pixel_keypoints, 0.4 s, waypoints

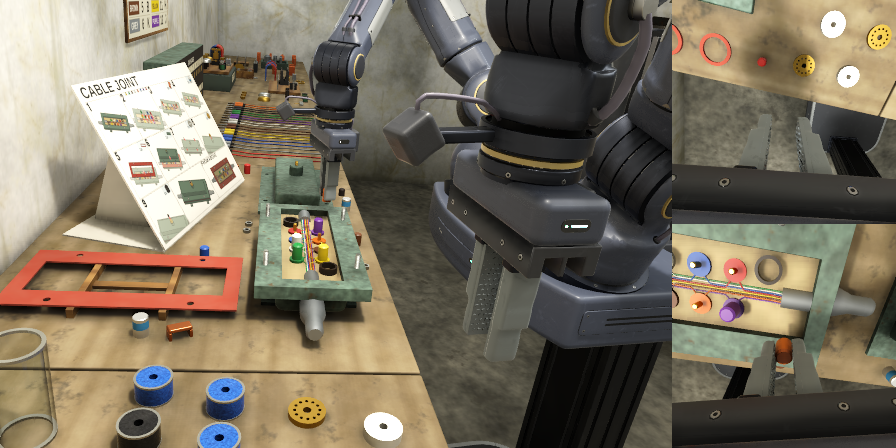R -15 -59 985, -9 92 38, -34 -39 86, 15. L 112 77 395, -9 92 38, -24 -39 89, 23. Base. Camera 427, 9 -92 -38

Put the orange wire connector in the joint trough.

R491372413488482420484473415 L688423499 B500500500
